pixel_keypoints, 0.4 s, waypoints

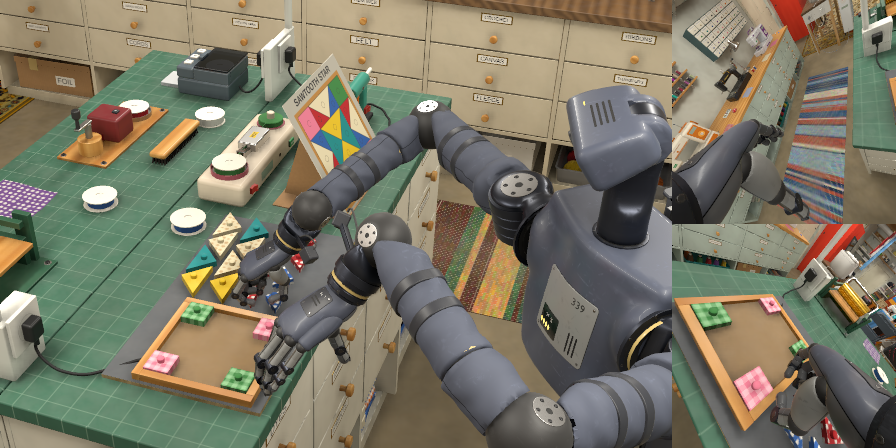R -140 155 1826, 2 83 56, -99 10 -11, 12, tips 17 28 107, 17 66 108, 6 44 74, -10 39 64, -22 40 58. L -44 195 1314, -1 83 56, 94 -19 30, 96, tips 15 12 123, 21 -106 124, 4 -106 125, -13 -107 122, -28 -104 102. Camera 2064, 1 -83 -56

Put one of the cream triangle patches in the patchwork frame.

R398480568410551565392555564t500500500i500500500m500500500r500501501l501499501 L466607500
